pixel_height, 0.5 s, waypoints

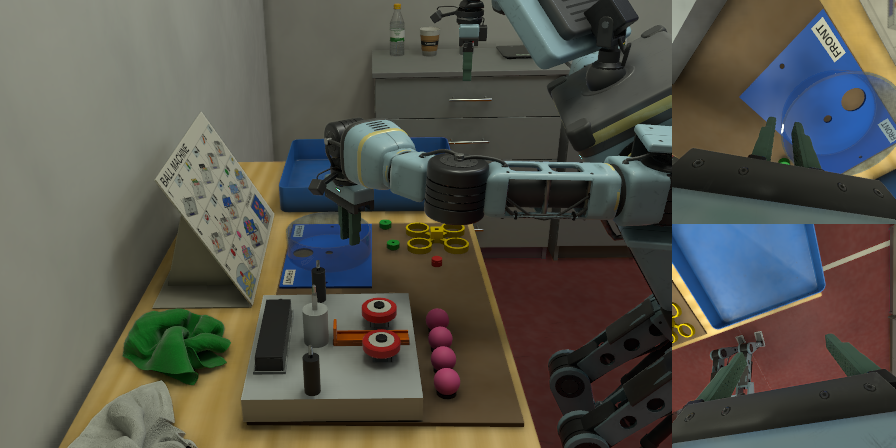R 324 434 1832, 0 100 0, 16 0 99, 110. L 10 638 1301, 0 100 0, -52 0 85, 23. Base. Camera 728, -1 42 91, 100 3 0

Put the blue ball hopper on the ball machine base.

R466070294 L349251053500501500500 B500500500
